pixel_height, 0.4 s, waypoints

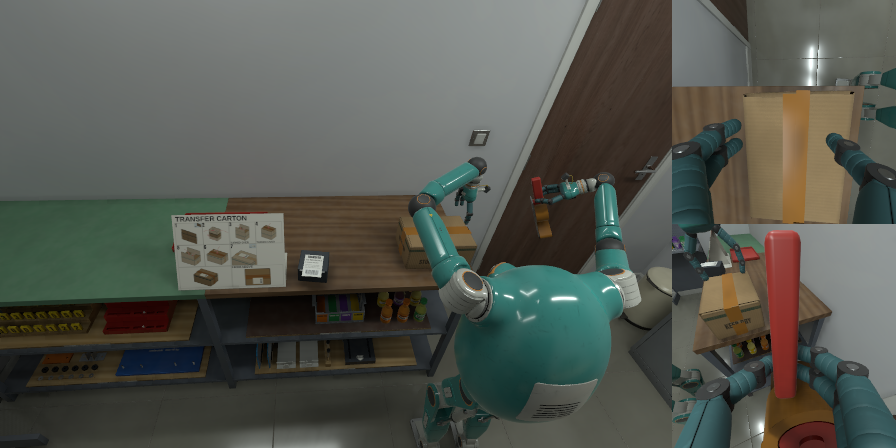R 920 886 1228, -79 56 23, 26 -3 97, 16, tips 0 -17 145, 12 16 146, -12 16 146. L 571 908 1144, 9 99 9, 2 9 -100, 92, tips 0 55 146, 12 -54 147, -12 -54 147. Base. Camera 1135, 3 66 75, 100 -4 0

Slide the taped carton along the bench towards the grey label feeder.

R538197251500500500485t500525488i500478491m500475487 L479218193505503526499t500500500i500500500m500500500 B500500500
